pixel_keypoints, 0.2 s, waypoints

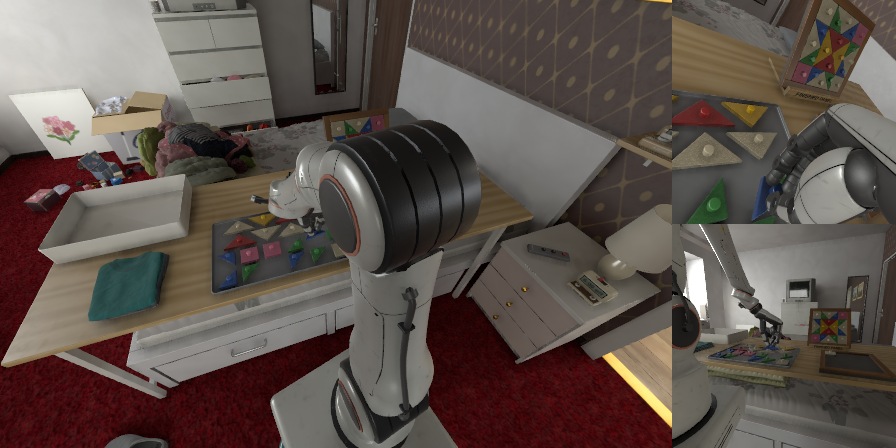R -76 15 865, 0 67 74, 38 -69 62, 5, tips 21 53 177, 34 79 178, 9 79 179, -14 59 85, -31 58 77. Base. Camera 728, 0 -69 -72

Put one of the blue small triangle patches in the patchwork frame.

R488458527489498529491493520t500505499i499498499m500497499r500500500l501500500 B500500500
